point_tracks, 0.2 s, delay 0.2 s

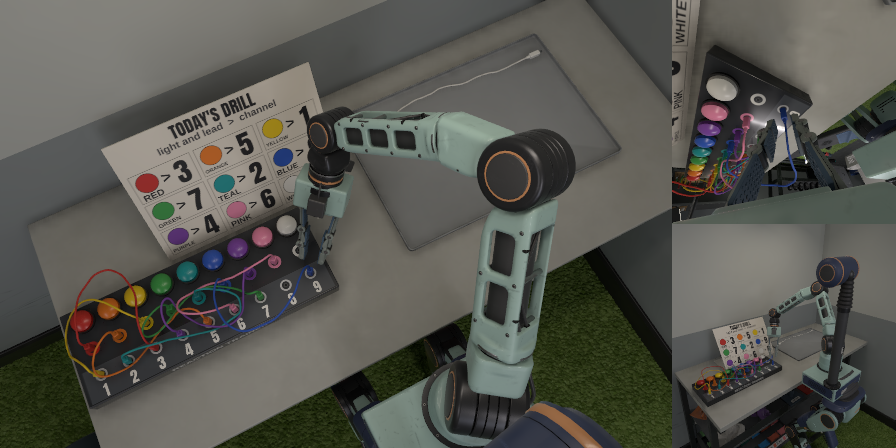R -45 52 1120, -14 75 65, 96 27 -9, 26. Base. Camera 1178, -1 -35 -94
0: (320.1, 203.0, 1.042)
1: (301.4, 246.2, 1.122)
2: (323.5, 252.5, 1.118)
base: (0.000, 0.000, 0.000)

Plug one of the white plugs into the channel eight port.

0: (322.8, 183.7, 0.963)
1: (301.4, 231.9, 1.042)
2: (325.0, 239.2, 1.037)
